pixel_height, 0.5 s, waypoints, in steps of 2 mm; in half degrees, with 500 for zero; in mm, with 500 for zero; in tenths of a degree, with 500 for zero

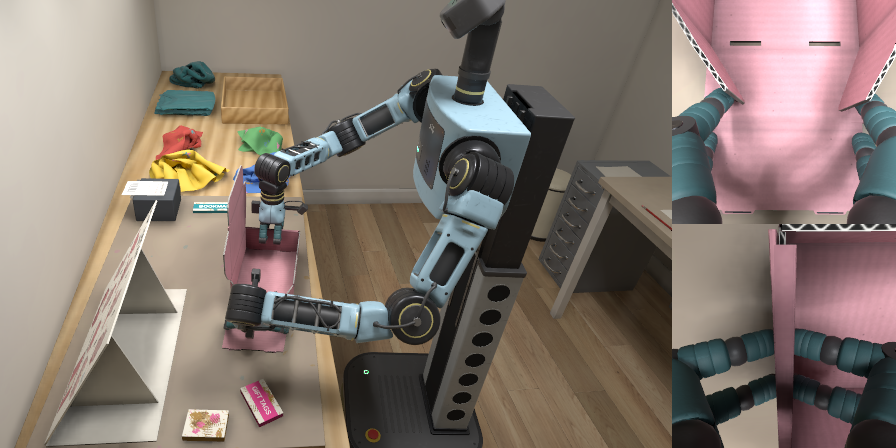R -106 827 1099, 0 100 -1, -1 -1 -100, 2, tips 19 -9 107, 19 9 107, -19 9 107, -19 -9 107. L -110 833 813, 0 79 61, 100 1 -1, 88, tips 18 59 132, 19 -45 135, -19 -64 131, -19 65 130. Base. Camera 1669, 5 57 82, 100 -8 0

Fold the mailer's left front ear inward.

R271243417500500499498t500511492i500482483m500483485r500518484 L255317421491500500509t500504499i500494497m500500500r500499501 B500500500
